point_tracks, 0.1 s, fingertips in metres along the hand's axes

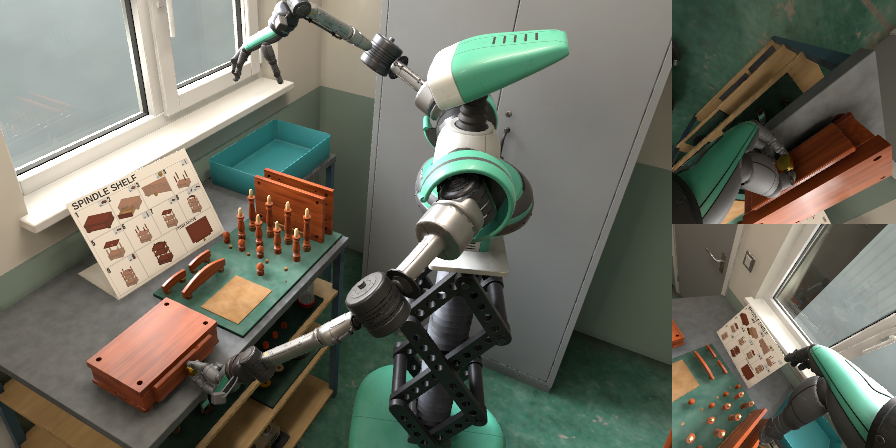R -205 -384 1497, -3 82 56, -99 -10 10, 96, tips 15 -12 123, 21 106 124, 4 106 125, -13 107 122, -28 104 102. L -340 347 1350, -86 -25 44, -3 -84 -54, 9, tips 14 -31 124, 15 -66 125, 6 -44 74, -10 -40 66, -22 -39 59. Base. Camera 1112, 3 -82 -57
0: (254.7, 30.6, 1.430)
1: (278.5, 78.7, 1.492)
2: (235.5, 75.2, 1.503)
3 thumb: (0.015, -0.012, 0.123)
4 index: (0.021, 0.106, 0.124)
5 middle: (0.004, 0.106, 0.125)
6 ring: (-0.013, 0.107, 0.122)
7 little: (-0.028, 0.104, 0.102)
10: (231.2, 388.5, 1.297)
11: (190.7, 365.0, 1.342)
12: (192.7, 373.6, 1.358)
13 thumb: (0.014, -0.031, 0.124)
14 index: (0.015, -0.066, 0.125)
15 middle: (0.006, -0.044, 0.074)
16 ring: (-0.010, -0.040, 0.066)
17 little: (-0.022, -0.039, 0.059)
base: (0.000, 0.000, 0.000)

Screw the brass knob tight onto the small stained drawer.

10: (231.2, 388.4, 1.297)
11: (190.8, 365.4, 1.343)
12: (192.6, 373.1, 1.357)
13 thumb: (0.015, -0.033, 0.124)
14 index: (0.015, -0.063, 0.125)
17 little: (-0.021, -0.039, 0.060)
